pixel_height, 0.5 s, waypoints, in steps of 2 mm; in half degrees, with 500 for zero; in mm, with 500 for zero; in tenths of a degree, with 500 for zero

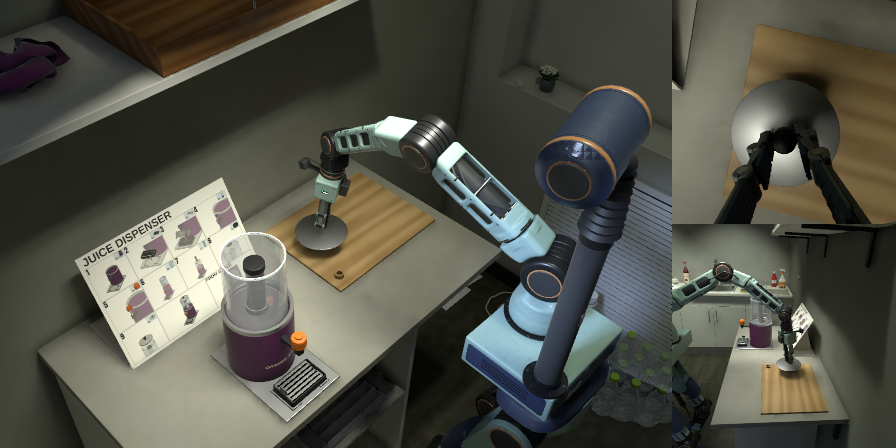R -14 1349 1461, -14 99 4, 28 0 96, 28. Base. Camera 2245, 1 68 73, 100 -2 0

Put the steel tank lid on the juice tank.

R303208524500499499473 B500500500
